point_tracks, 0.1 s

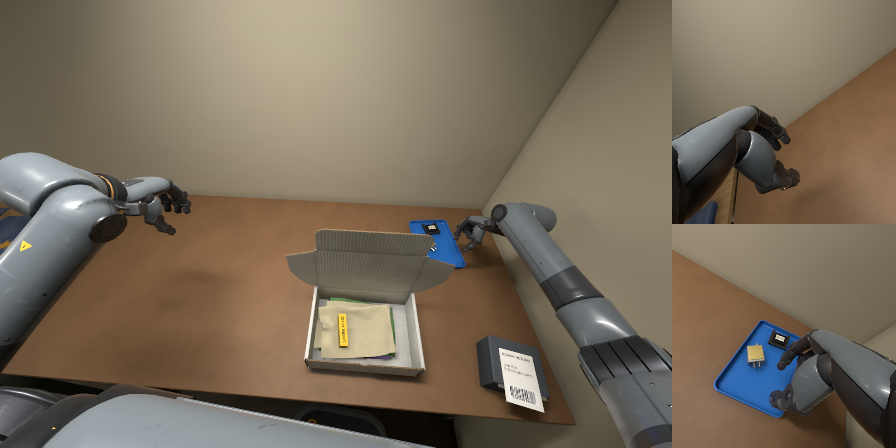R 412 60 791, -26 74 62, -1 -65 76, 19, tips 16 22 124, 26 71 125, 6 44 75, -13 40 67. L -346 -13 524, 0 60 80, -4 80 -60, 40, tips 17 -19 124, 26 -75 125, 6 -75 125, -15 -75 121. Base. Head 9 49. Camera 746, 0 -66 -75
0: (485.4, 213.4, 0.716)
1: (464.2, 245.8, 0.776)
2: (459.4, 237.5, 0.806)
3: (0.016, 0.022, 0.124)
4: (0.026, 0.071, 0.125)
5: (0.006, 0.044, 0.075)
6: (-0.013, 0.040, 0.067)
10: (138.5, 175.2, 0.428)
11: (168.4, 228.5, 0.507)
12: (180.4, 206.6, 0.542)
13: (0.017, -0.019, 0.124)
14: (0.026, -0.075, 0.125)
15: (0.006, -0.075, 0.125)
16: (-0.015, -0.075, 0.121)
base: (0.000, 0.000, 0.000)
head: (0.151, 0.852)

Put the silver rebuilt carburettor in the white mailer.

0: (482.9, 213.2, 0.727)
1: (458.6, 242.8, 0.794)
2: (455.8, 234.5, 0.822)
3: (0.017, 0.023, 0.123)
4: (0.025, 0.071, 0.125)
10: (138.1, 175.3, 0.428)
11: (168.2, 228.7, 0.506)
12: (180.3, 206.6, 0.542)
14: (0.026, -0.074, 0.125)
